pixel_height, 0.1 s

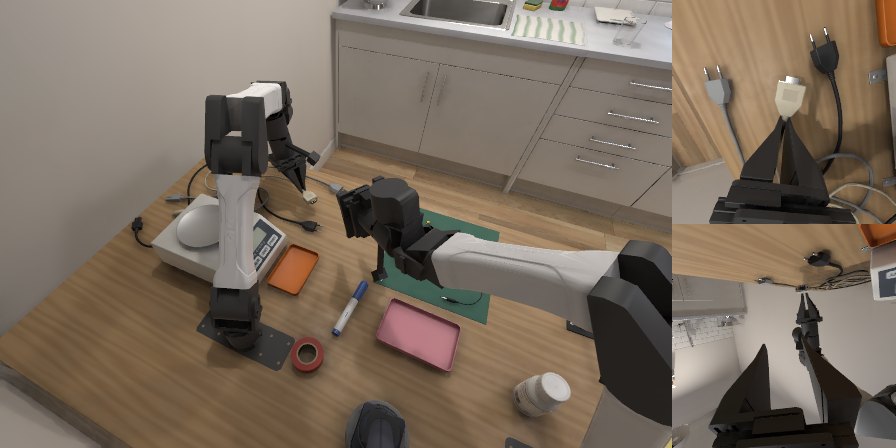R 42 507 461, -38 30 87, -90 10 -42, 46. L -91 593 623, 20 97 -16, -80 7 -59, 7. Camera 641, 0 76 64, 100 0 0

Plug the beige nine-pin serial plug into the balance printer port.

R339204132503490493500 L297182074505499494493
